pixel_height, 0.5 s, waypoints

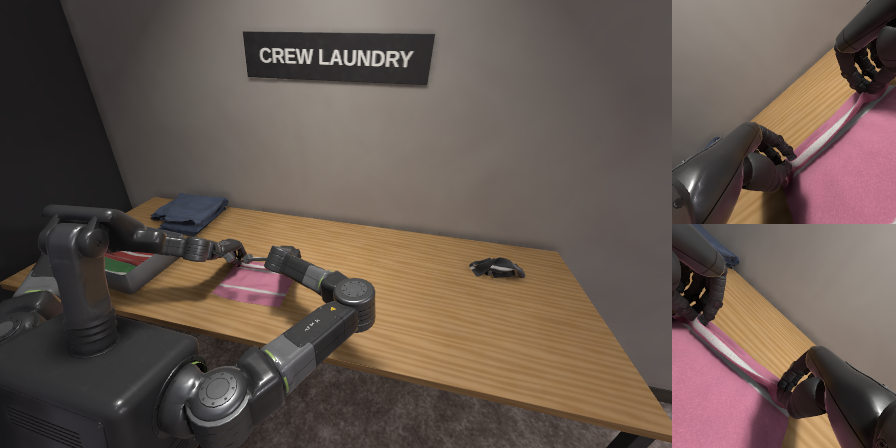R -171 703 893, 1 95 30, 2 -30 95, 0, tips 14 45 122, 17 57 125, 4 57 125, -13 51 122, -28 53 109. L -348 704 924, 11 95 28, -36 30 -88, 0, tips 16 -48 122, 28 -55 125, 3 -55 126, -13 -49 122, -28 -51 109. Base. Camera 733, 1 50 87, 100 -2 0

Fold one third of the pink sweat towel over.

R286265030486501500500t502502499i503493497m500498499r500506500l500505500 L240259030487499505500t500499499i493506497m501502498r500495500l500495500 B500500500
